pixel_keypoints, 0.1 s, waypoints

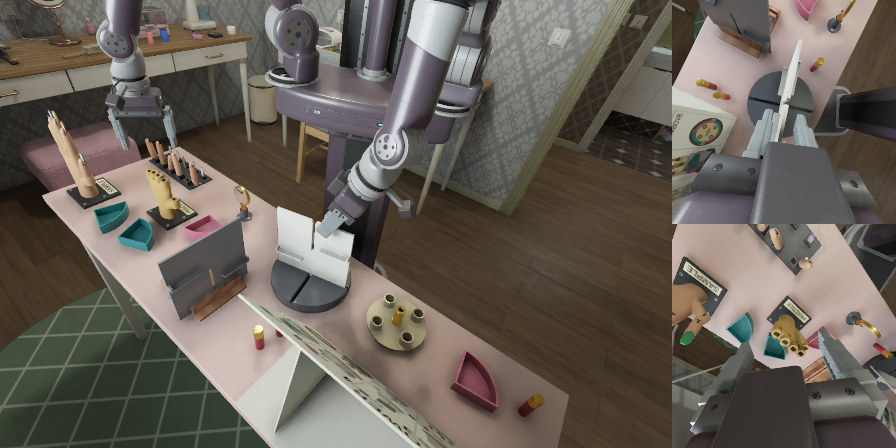R -450 -198 798, -9 75 66, 97 -9 24, 94. L -14 -1 650, -50 52 70, 38 -59 71, 32. Base. Camera 618, 9 -75 -66

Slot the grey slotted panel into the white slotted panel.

R299301502288378499340375500 L509423441481479441476506436 B500500500
